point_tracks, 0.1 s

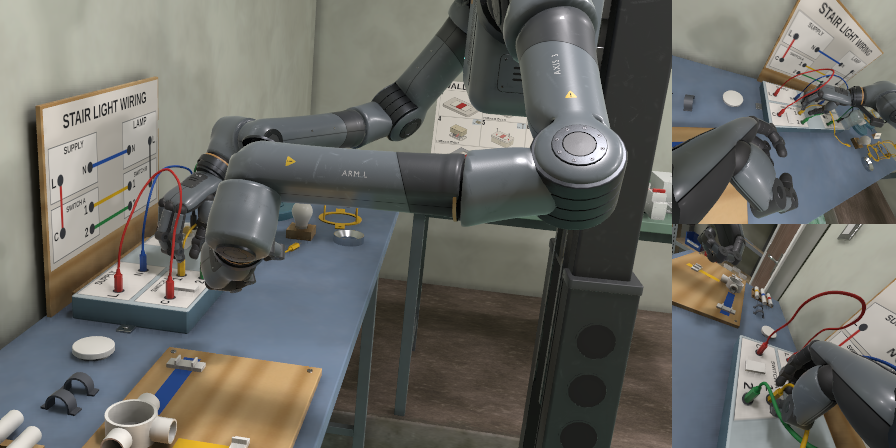R -253 46 1265, -14 97 18, -62 6 -78, 18, tips 17 28 124, 25 63 124, 6 61 123, -13 40 66. L -106 50 1034, 46 19 87, 87 -29 -40, 12, tips 18 -27 108, 26 -66 109, 6 -44 75, -13 -40 66. Base. Camera 1366, 6 -95 -30
0: (191.8, 180.0, 1.242)
1: (193.0, 249.4, 1.279)
2: (175.5, 251.4, 1.250)
3: (0.017, 0.028, 0.124)
4: (0.025, 0.063, 0.124)
5: (0.006, 0.061, 0.123)
6: (-0.013, 0.040, 0.066)
10: (204.2, 245.5, 0.930)
11: (267.4, 256.6, 1.027)
12: (248.3, 262.9, 1.040)
13: (0.018, -0.027, 0.108)
14: (0.026, -0.066, 0.109)
15: (0.006, -0.044, 0.075)
16: (-0.013, -0.040, 0.066)
base: (0.000, 0.000, 0.000)

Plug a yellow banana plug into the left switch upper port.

0: (191.3, 175.9, 1.237)
1: (196.4, 245.2, 1.281)
2: (170.2, 248.0, 1.237)
3: (0.016, 0.020, 0.123)
4: (0.026, 0.072, 0.124)
5: (0.006, 0.073, 0.125)
6: (-0.013, 0.040, 0.067)
10: (204.0, 246.6, 0.929)
11: (267.3, 257.5, 1.027)
12: (248.1, 263.9, 1.039)
13: (0.018, -0.026, 0.108)
15: (0.006, -0.044, 0.074)
base: (0.000, 0.000, 0.001)
